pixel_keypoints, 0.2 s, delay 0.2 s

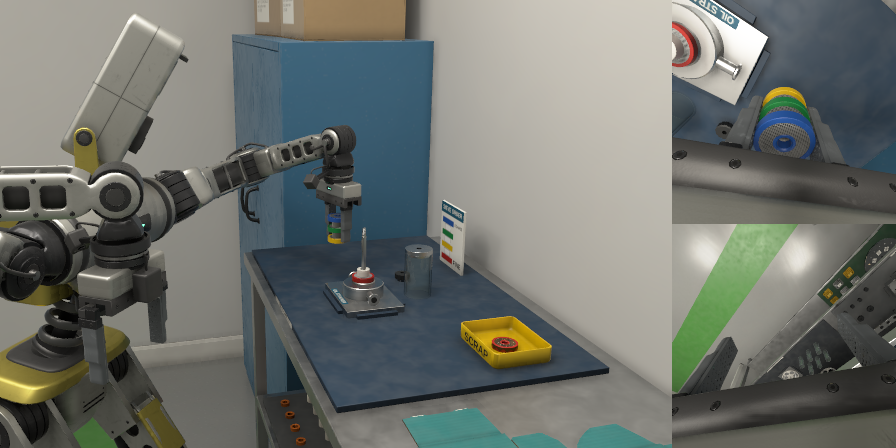R -258 161 906, 0 96 28, 36 -26 90, 110. L 5 21 1600, 0 96 28, -56 -23 80, 45. Base. Camera 1440, 0 -96 -28

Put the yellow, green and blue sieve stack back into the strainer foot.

R287554500 L510410463500489459521496469 B500500500
